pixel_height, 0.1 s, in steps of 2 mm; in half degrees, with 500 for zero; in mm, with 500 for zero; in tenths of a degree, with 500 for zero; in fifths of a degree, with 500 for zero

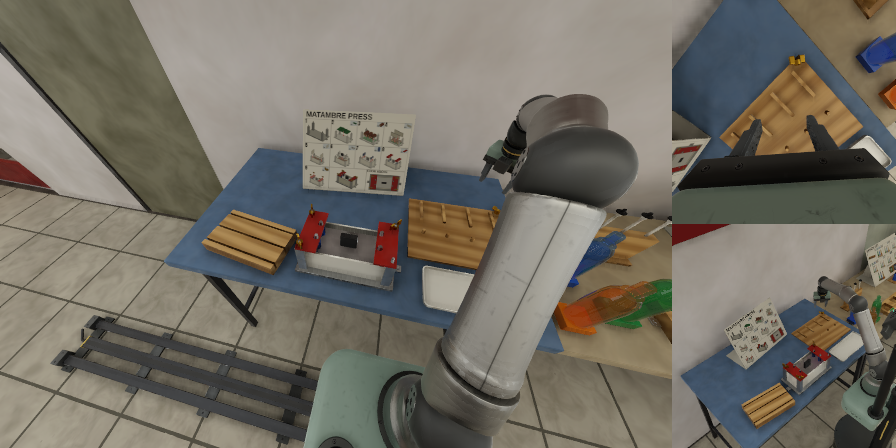R 488 443 543, 15 98 12, 61 1 -79, 64. Base. Head 12 50. Camera 1449, 0 76 65, 100 0 0

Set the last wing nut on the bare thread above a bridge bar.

R503184493502496498500 B500500500
